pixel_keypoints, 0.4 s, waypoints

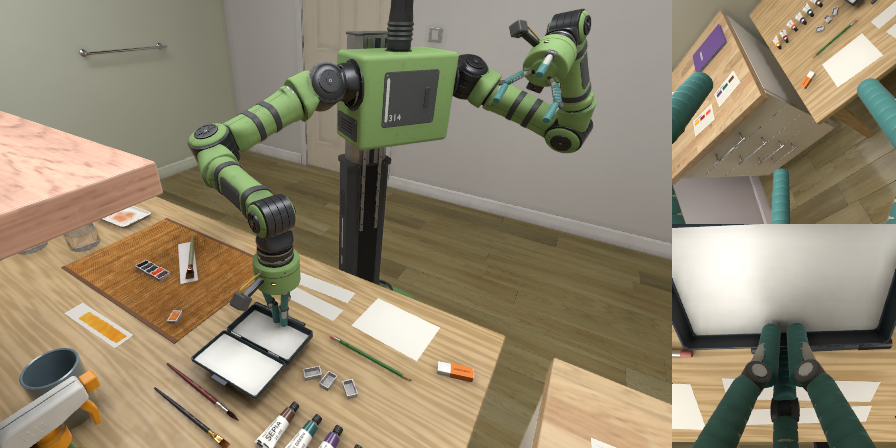R -107 184 744, 0 86 51, -100 -1 1, 7. L 358 -233 712, -55 76 -34, -69 -19 70, 102. Camera 1322, 1 -86 -51

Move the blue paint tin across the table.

R517541554521612548511612549 L711256500
